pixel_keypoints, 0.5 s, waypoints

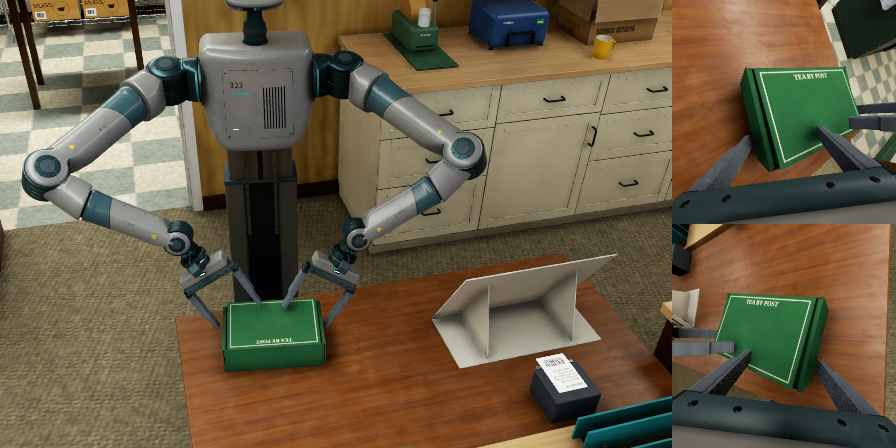R -261 230 1830, 50 76 43, -86 50 12, 118. L -76 236 1861, -50 81 31, -86 -41 -31, 119. Base. Camera 1339, 2 -82 -58

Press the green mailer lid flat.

R372567488420599489375636489 L493584503450623505492650503 B500500500
